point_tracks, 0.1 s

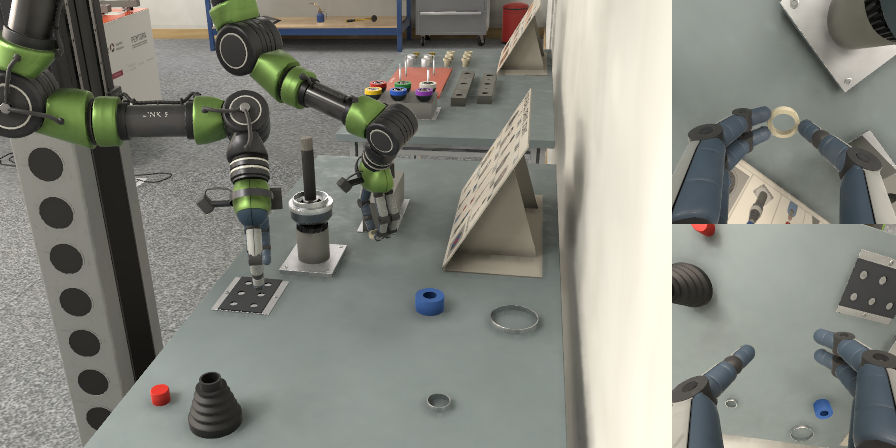R -123 70 1195, 5 91 41, -8 -41 91, 61, tips 0 -39 146, 12 38 146, -12 39 146. L 83 10 1511, 6 91 40, -47 -33 82, 27, tips 0 23 145, 12 -21 146, -12 -20 146. Base. Camera 706, -5 -91 -41
0: (250.9, 197.4, 1.146)
1: (257.5, 278.9, 1.158)
2: (258.3, 255.5, 1.232)
3: (0.000, -0.039, 0.146)
4: (0.012, 0.038, 0.146)
5: (-0.012, 0.039, 0.146)
10: (373.7, 171.8, 1.463)
11: (370.4, 224.0, 1.531)
12: (382.3, 231.6, 1.492)
13: (0.000, 0.023, 0.145)
14: (0.012, -0.021, 0.146)
15: (-0.012, -0.020, 0.146)
base: (0.000, 0.000, 0.000)

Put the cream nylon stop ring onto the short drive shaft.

0: (251.3, 197.6, 1.146)
1: (257.8, 279.1, 1.158)
2: (258.6, 255.7, 1.232)
10: (376.6, 156.9, 1.437)
11: (379.0, 212.4, 1.495)
12: (384.1, 217.6, 1.466)
13: (0.000, 0.018, 0.144)
14: (0.012, -0.019, 0.147)
15: (-0.012, -0.018, 0.147)
